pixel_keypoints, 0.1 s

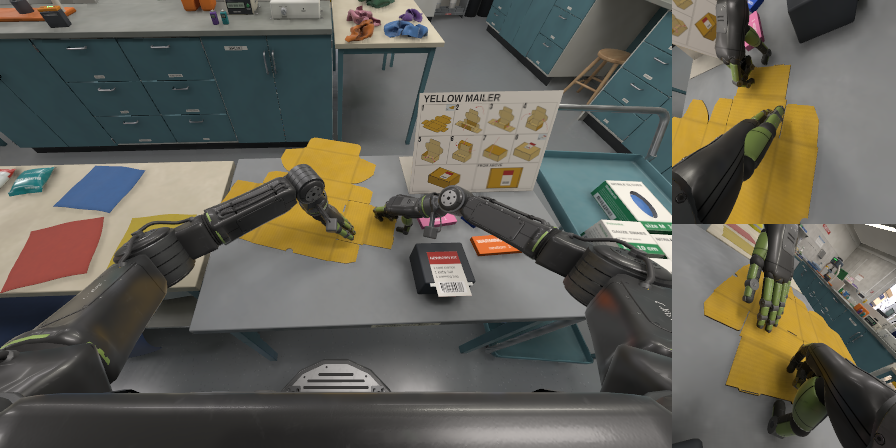R 162 6 773, -14 52 84, -85 -50 17, 28, tips 16 17 106, 16 76 108, 6 44 74, -10 40 66, -22 39 60. L -40 47 704, -34 69 64, -80 14 -58, 30, tips 55 -104 74, 27 -143 97, 4 -154 102, -17 -145 98, -39 -121 88. Base. Head 0 54. Camera 1430, 0 -59 -81

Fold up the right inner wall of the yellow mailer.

R563471512556510511543499511t500500500i500500500m501500500r500500500l501499500 L500481516478529511488526501t500500500i500500500m499510511r500500500l499498498 B500500500
